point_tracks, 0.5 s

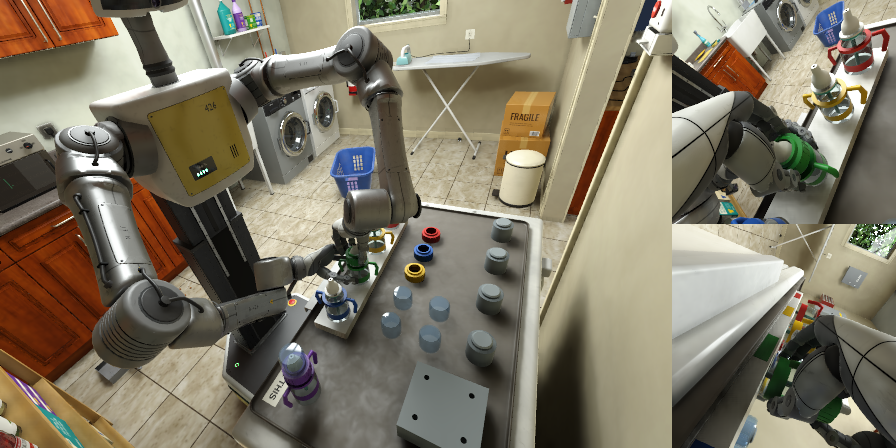R 56 130 831, 95 29 -14, 30 -61 73, 50, tips 13 18 134, 25 84 135, 7 84 135, -11 84 131. L 52 76 785, 14 79 59, 44 48 -76, 45, tips 14 -22 134, 26 -83 135, 6 -83 135, -12 -77 132. Base. Camera 658, -16 -79 -60
0: (314.5, 257.0, 0.848)
1: (352.2, 280.0, 0.806)
2: (358.5, 261.4, 0.857)
3: (0.013, 0.018, 0.134)
4: (0.025, 0.084, 0.135)
5: (0.007, 0.084, 0.135)
6: (-0.011, 0.084, 0.131)
10: (349.9, 215.0, 0.714)
11: (361.5, 259.7, 0.761)
12: (349.2, 245.7, 0.810)
13: (0.014, -0.022, 0.134)
14: (0.026, -0.083, 0.135)
15: (0.006, -0.083, 0.135)
16: (-0.012, -0.077, 0.132)
base: (0.000, 0.000, 0.000)

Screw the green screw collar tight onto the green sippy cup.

0: (314.4, 257.0, 0.848)
1: (352.8, 277.9, 0.811)
2: (357.8, 263.3, 0.851)
3: (0.014, 0.054, 0.124)
4: (0.024, 0.064, 0.131)
5: (0.007, 0.071, 0.132)
6: (-0.011, 0.080, 0.131)
10: (348.5, 215.9, 0.716)
11: (348.7, 258.9, 0.773)
12: (360.1, 247.3, 0.801)
13: (0.014, -0.060, 0.121)
14: (0.023, -0.059, 0.129)
15: (0.007, -0.070, 0.132)
